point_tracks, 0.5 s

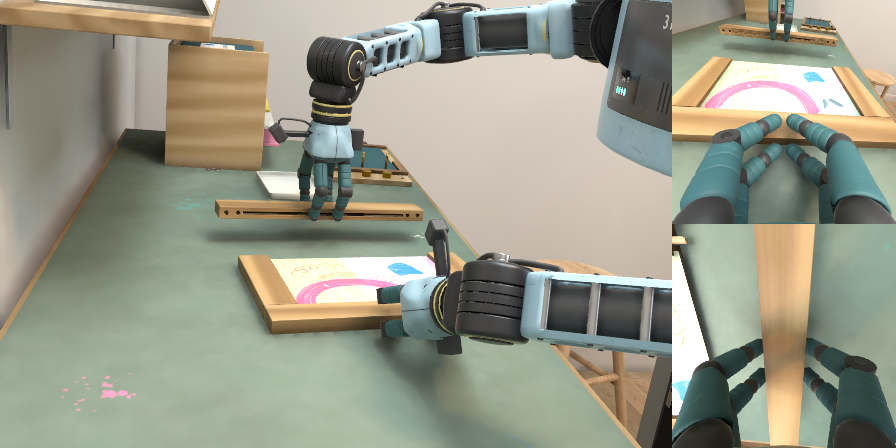R -22 -27 1185, -11 94 31, -30 -33 90, 35, tips 19 -25 130, 19 26 131, -19 26 131, -19 -25 130. L 84 101 906, -27 13 95, 96 -7 29, 4, tips 19 10 131, 19 -10 131, -19 -10 131, -19 10 131. Base. Camera 396, 10 -95 -31
0: (328.6, 129.1, 1.147)
1: (325.6, 211.3, 1.160)
2: (315.6, 200.3, 1.209)
3: (0.019, -0.025, 0.130)
4: (0.019, 0.026, 0.131)
5: (-0.019, 0.026, 0.131)
6: (-0.019, -0.025, 0.130)
10: (448.5, 305.4, 0.792)
11: (415.6, 307.6, 0.909)
12: (396.7, 309.7, 0.902)
13: (0.019, 0.010, 0.131)
14: (0.019, -0.010, 0.131)
15: (-0.019, -0.010, 0.131)
16: (-0.019, 0.010, 0.131)
base: (0.000, 0.000, 0.000)

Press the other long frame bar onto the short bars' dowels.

0: (345.0, 158.4, 1.103)
1: (340.0, 241.9, 1.122)
2: (331.7, 232.7, 1.158)
3: (0.019, 0.004, 0.117)
4: (0.019, -0.019, 0.105)
5: (-0.019, -0.019, 0.105)
6: (-0.019, 0.018, 0.106)
10: (447.7, 307.2, 0.792)
11: (414.8, 309.4, 0.910)
12: (396.2, 311.5, 0.903)
15: (-0.019, -0.017, 0.134)
16: (-0.019, 0.010, 0.132)
